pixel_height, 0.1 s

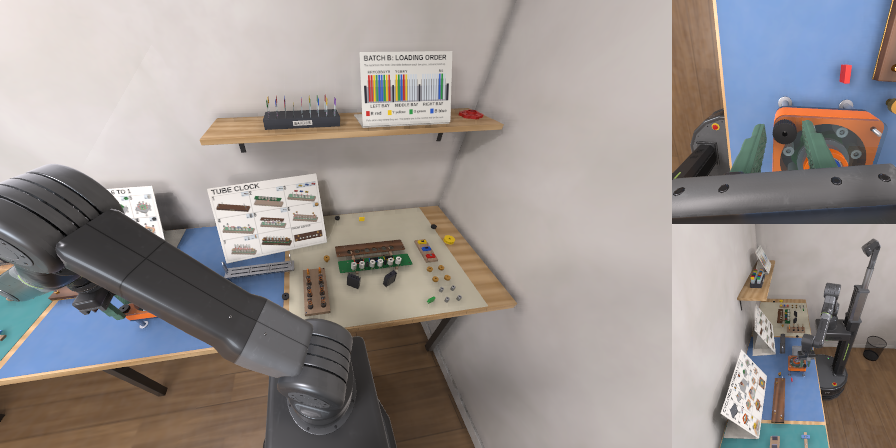R -616 613 326, 0 100 -1, -28 1 96, 39. Base. Head -9 41. Camera 723, 0 66 75, 100 0 0

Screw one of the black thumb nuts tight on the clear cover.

R122307110500500500493 B500500500
